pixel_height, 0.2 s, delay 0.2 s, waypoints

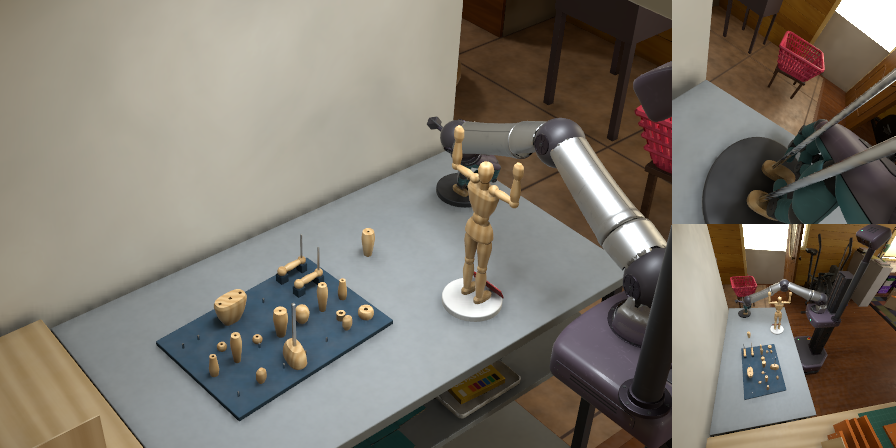R 340 1491 2102, -8 99 10, 78 0 62, 12, tips 18 27 107, 18 66 108, 6 43 74, -10 41 65, -22 40 58. Base. Camera 1517, 0 61 79, 100 0 0

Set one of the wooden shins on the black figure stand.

R473151126502494502499t500499500i500500500m500500500r500499500l501499501 B500500500
